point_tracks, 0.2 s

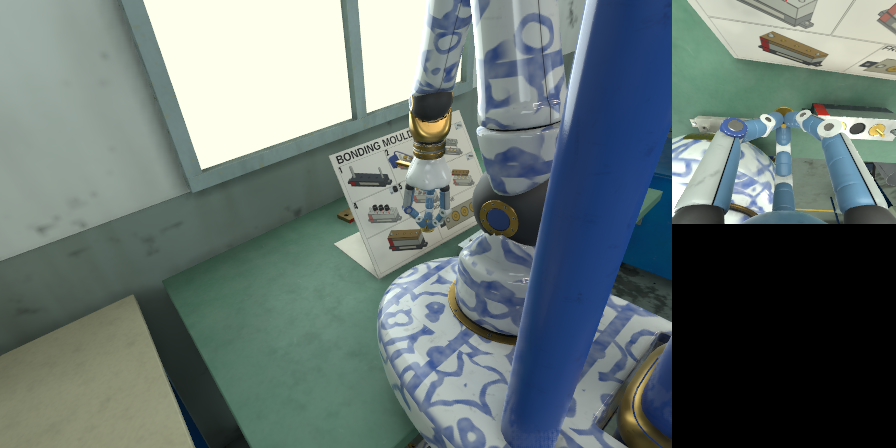R 194 -7 769, 11 85 51, 98 -19 10, 3, tips 0 -10 145, 8 4 146, -8 4 145. Base. Camera 1375, -12 -85 -52
0: (427.8, 167.4, 0.708)
1: (421.4, 220.9, 0.768)
2: (431.5, 218.9, 0.771)
3: (0.000, -0.010, 0.145)
4: (0.008, 0.004, 0.146)
5: (-0.008, 0.004, 0.145)
base: (0.000, 0.000, 0.000)

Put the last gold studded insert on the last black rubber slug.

0: (455.2, 161.6, 0.721)
1: (448.0, 214.4, 0.782)
2: (456.8, 212.8, 0.783)
3: (0.000, -0.003, 0.142)
4: (-0.002, -0.001, 0.140)
5: (0.002, -0.001, 0.140)
